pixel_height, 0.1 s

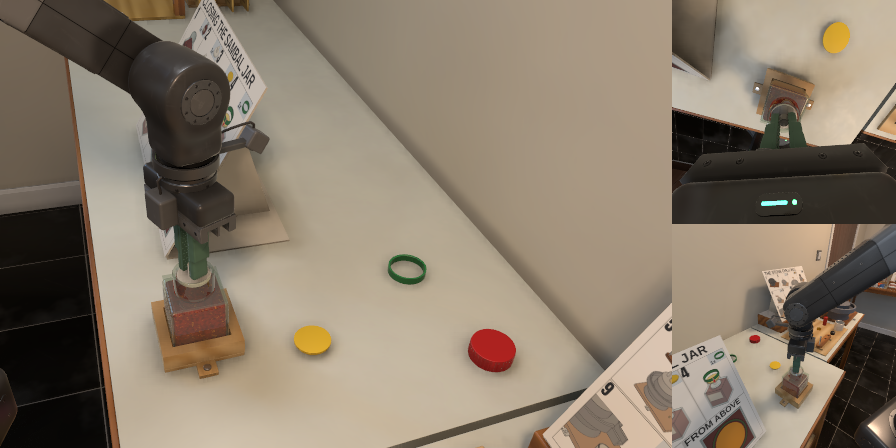R -131 504 589, 0 100 -1, 70 0 -72, 11. Base. Camera 628, 5 59 81, 100 -8 0

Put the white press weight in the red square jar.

R192272108500500500496 B500500500
